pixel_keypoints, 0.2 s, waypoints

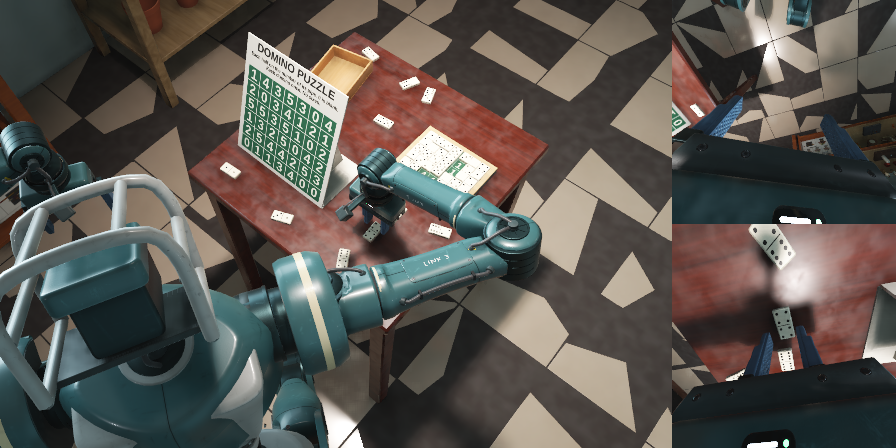R 88 -2 1296, 5 48 87, -77 -54 34, 34. L -467 -13 1096, 4 50 86, -95 29 -12, 110. Base. Camera 1879, -4 -50 -86

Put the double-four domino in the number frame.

R538456501547510501528490501 L217433500 B500500500
